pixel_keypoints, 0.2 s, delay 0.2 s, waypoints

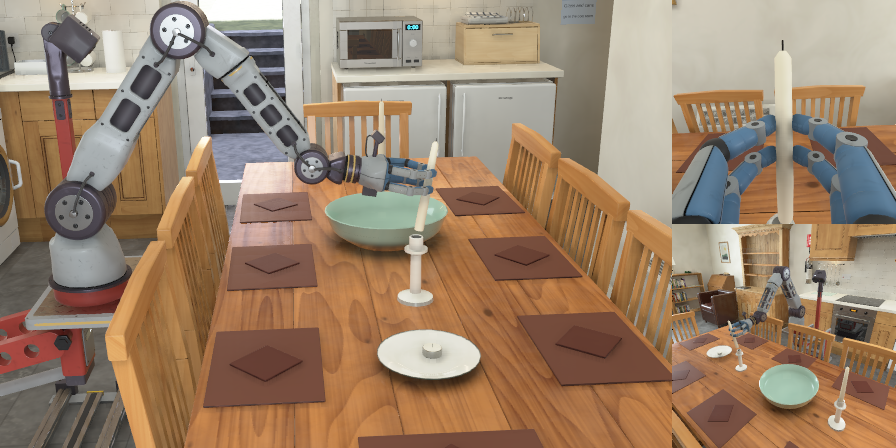R 196 -96 1692, 99 13 10, 5 34 -94, 10, tips 18 -13 146, 18 14 146, -18 14 146, -18 -14 146. Base. Camera 741, -2 -95 -32

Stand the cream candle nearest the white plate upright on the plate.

R536447462593455450594460455t500510495i500485493m500485493r500515493 B500499500
